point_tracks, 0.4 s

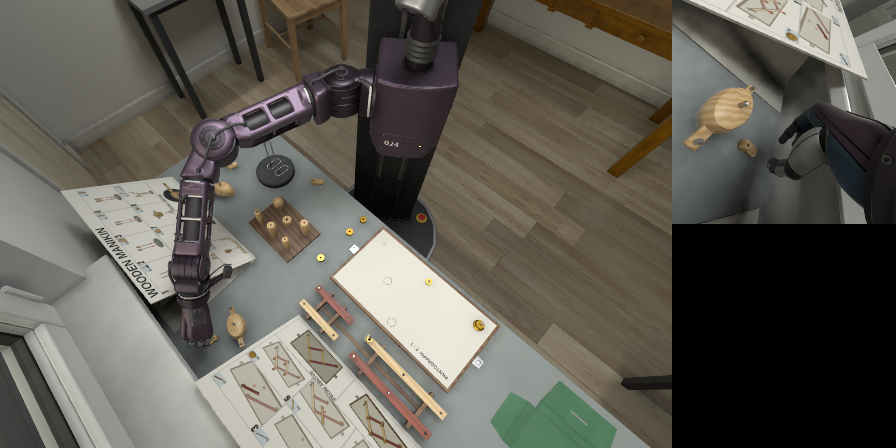R -316 261 784, -35 54 76, 35 83 -44, 14, tips 13 19 104, 13 55 104, 5 37 62, -8 34 55, -18 33 50. Base. Camera 1606, -2 -46 -89
0: (203.4, 316.8, 0.693)
1: (200.1, 326.5, 0.792)
2: (202.5, 340.4, 0.777)
3: (0.013, 0.019, 0.104)
4: (0.013, 0.055, 0.104)
5: (0.005, 0.037, 0.062)
6: (-0.008, 0.034, 0.055)
7: (-0.018, 0.033, 0.050)
base: (0.000, 0.000, 0.000)

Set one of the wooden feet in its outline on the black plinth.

0: (209.8, 323.4, 0.727)
1: (205.7, 331.7, 0.826)
2: (208.2, 346.0, 0.810)
3: (0.013, 0.019, 0.105)
4: (0.012, 0.059, 0.105)
5: (0.006, 0.037, 0.063)
6: (-0.009, 0.034, 0.056)
